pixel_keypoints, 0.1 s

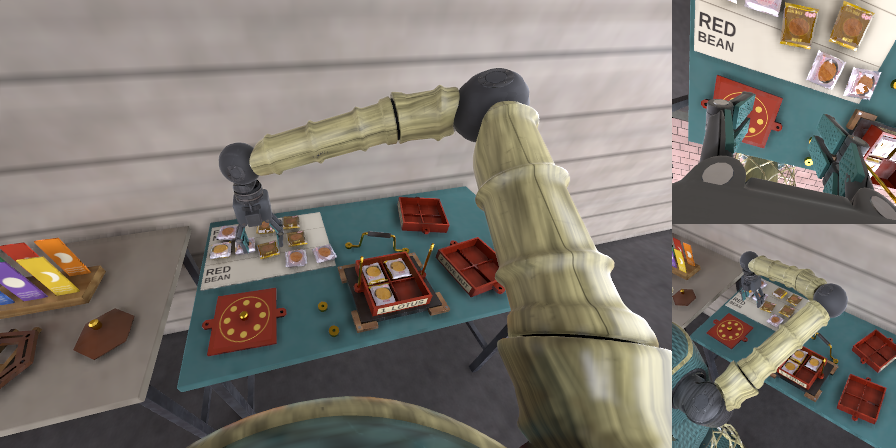R -199 46 695, 1 75 66, 97 -17 17, 78. Base. Head -10 41. Camera 695, 0 -75 -66

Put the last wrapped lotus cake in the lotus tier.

R401470542394525539429516539 B500500500 E501500
